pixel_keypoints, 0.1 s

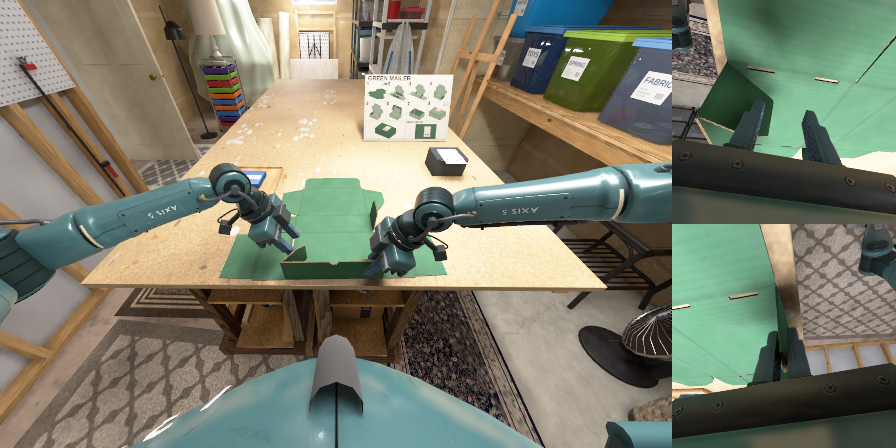R 76 101 517, -42 60 68, 2 75 -66, 9. L -107 47 554, 42 59 69, -2 -76 65, 45. Base. Head 0 43. Camera 471, 0 -73 -68

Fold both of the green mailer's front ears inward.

R563521507531559498532571510 L431489481464518485461550484 B500500500
